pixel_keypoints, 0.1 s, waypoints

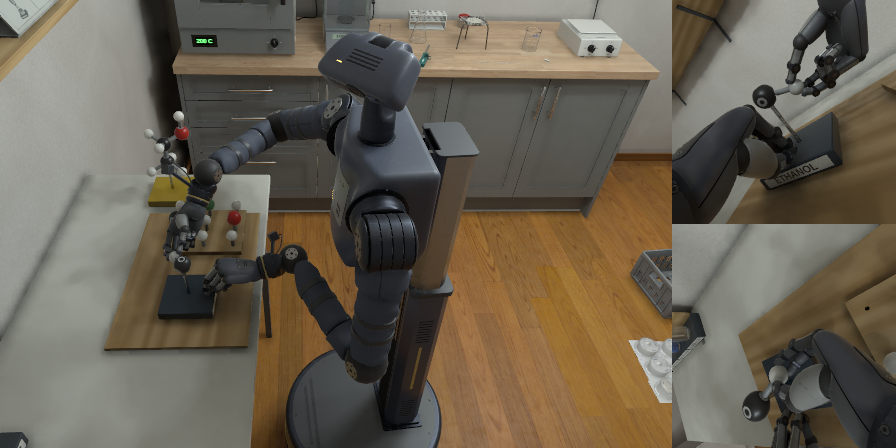R -394 71 1295, 9 81 -58, -66 48 57, 17, tips 16 35 123, 25 69 126, 3 65 125, -10 43 56, -22 42 51. L -314 161 1306, -69 65 33, 68 41 60, 0, tips 15 -45 122, 24 -51 126, 6 -49 126, -10 -40 62, -21 -40 56. Base. Camera 1038, 4 -76 -65

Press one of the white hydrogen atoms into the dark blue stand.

R345483501343537504339544498t504534482i496475491m502480491r500499501l500500500 L404546495377593496371589496t501497499i498505499m500505498r500500500l500500500 B500500500
